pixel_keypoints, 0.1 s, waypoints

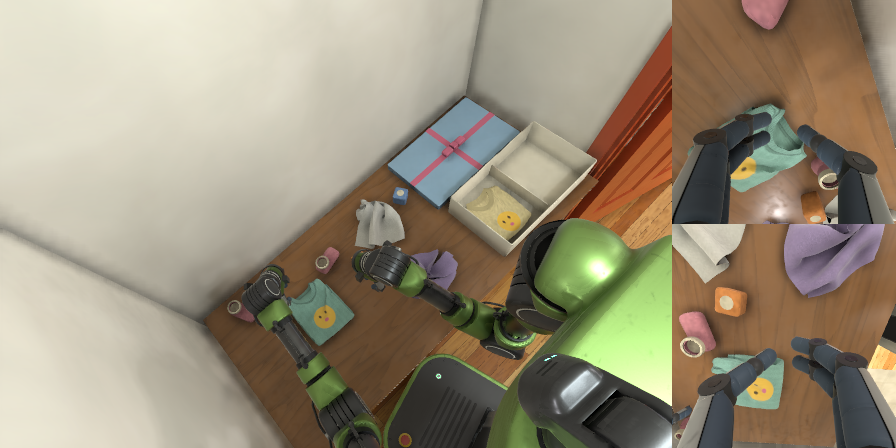R 100 156 1153, 15 43 89, 78 50 -37, 16, tips 0 -17 145, 12 16 146, -12 16 146. L -156 206 1238, 15 41 90, -8 -90 43, 28, tips 0 23 146, 12 -22 147, -12 -22 147. Base. Camera 1257, -15 -43 -89

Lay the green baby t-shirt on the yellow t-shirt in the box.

R531560500528575501540587499t500500500i500500500m500500500 L433589486446590489444618487t500501500i500499500m500499500 B500500500
